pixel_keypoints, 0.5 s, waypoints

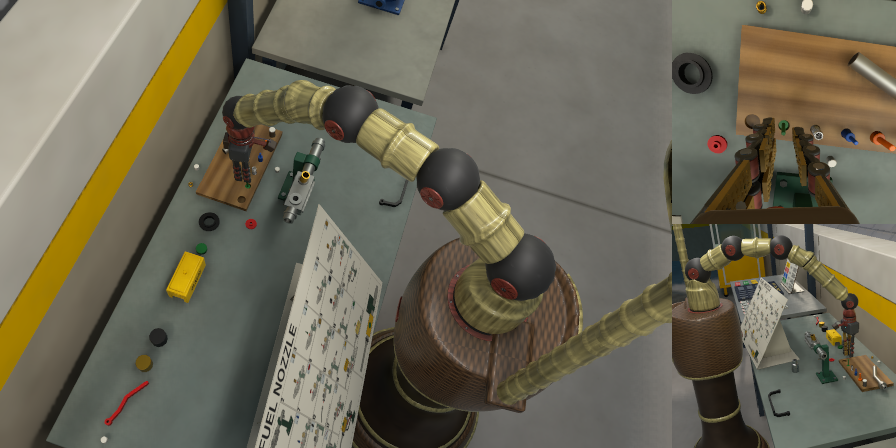R -264 -149 1699, -9 45 89, 15 -88 46, 20. Base. Camera 1556, 9 -45 -89

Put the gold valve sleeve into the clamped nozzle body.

R407395515406438514410421514 B500500500
